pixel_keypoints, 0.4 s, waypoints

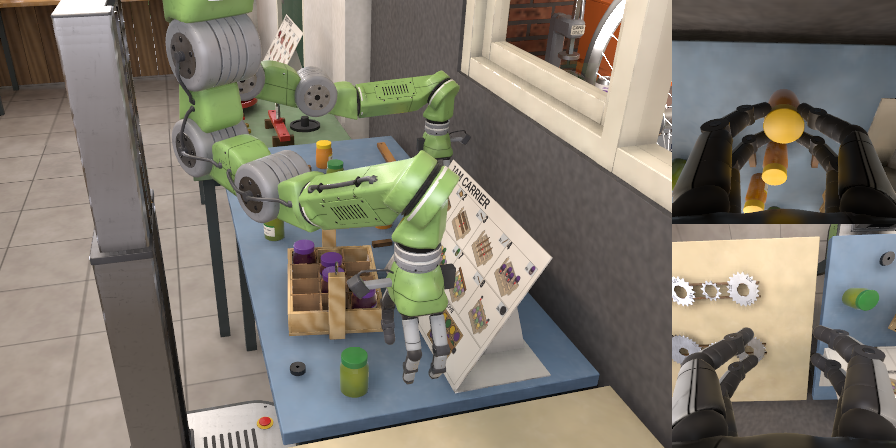R 105 179 920, 1 88 48, -23 -47 85, 66, tips 18 -41 147, 18 41 147, -18 41 147, -18 -41 147. L 249 -98 1698, 1 88 48, 23 47 -85, 27, tips 19 22 146, 18 -22 146, -18 -22 146, -18 21 146. Base. Camera 841, -1 -88 -48

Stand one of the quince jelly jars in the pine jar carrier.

R578582500583717502564662498t500500500i500500500m500500500r500500500 L594361476593433480589424473t499488496i500517494m500517494r500484494 B500500500
